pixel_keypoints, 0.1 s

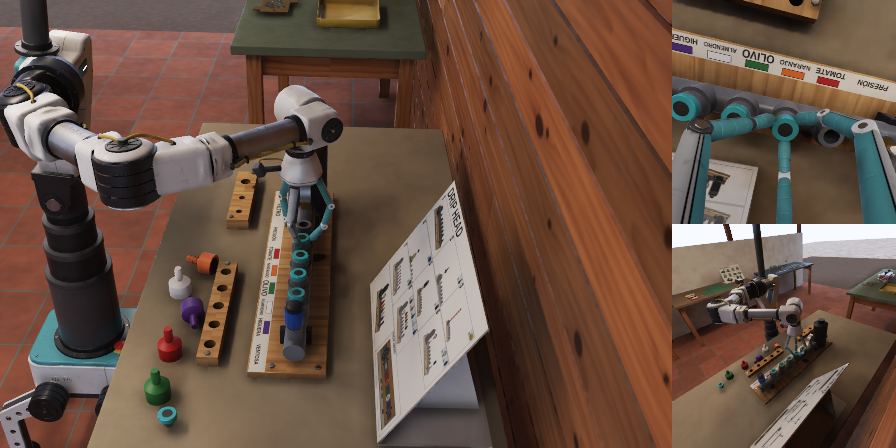R -71 28 1583, -2 82 57, 32 -53 78, 27, tips 0 -18 199, 18 10 199, -18 11 199. Base. Camera 1024, 2 -83 -56

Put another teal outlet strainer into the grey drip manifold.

R464445500460529499470509502t500499500i501501500m499501500 B500500500
